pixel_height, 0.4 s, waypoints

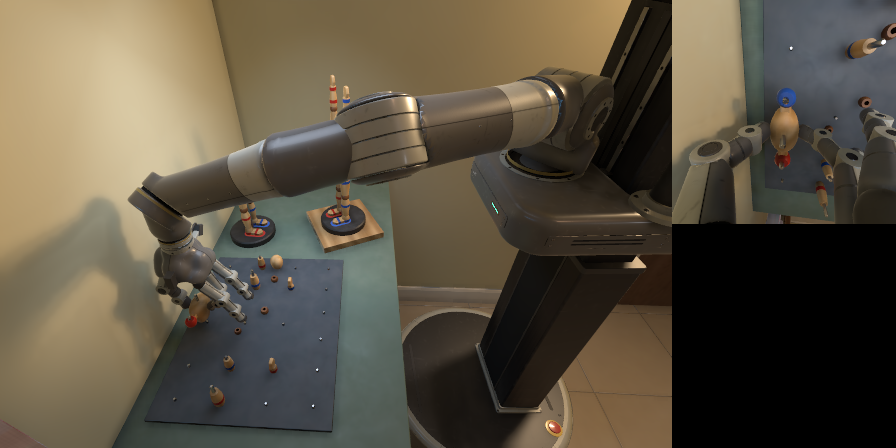R -333 607 483, -8 100 1, 100 8 -6, 33, tips 0 -29 175, 30 105 171, 0 27 178, -30 105 171. Base. Camera 692, -2 63 78, 100 4 0

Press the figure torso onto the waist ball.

R204290101500501500485t500522492i500492505m500466485r500490505 B500500500
